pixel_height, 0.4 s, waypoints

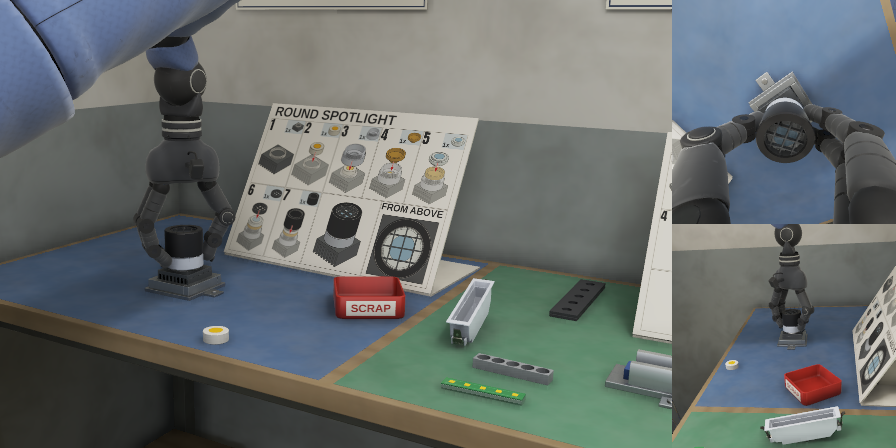R -232 339 1244, 0 100 0, -92 0 -38, 48, tips 0 -36 176, 15 34 178, -15 34 178. Base. Camera 402, 0 23 97, 100 -1 0

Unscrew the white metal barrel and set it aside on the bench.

R184249064501406500485t500523493i500482495m500482495 B500500500
